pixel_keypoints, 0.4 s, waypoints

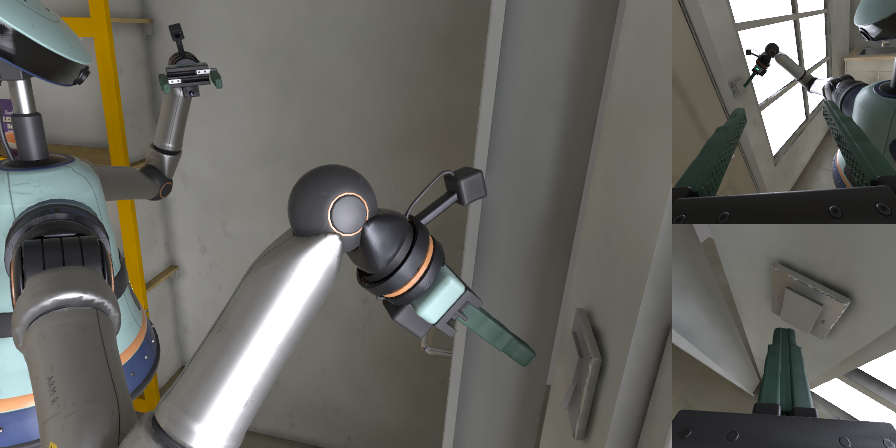R 167 115 476, 74 55 37, 20 35 -92, 0. L -260 -251 939, 32 40 -86, -95 17 -27, 80. Camera 1483, 1 -94 -35

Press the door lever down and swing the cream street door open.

R578583506651656543683711466 L354282498343301504377295494
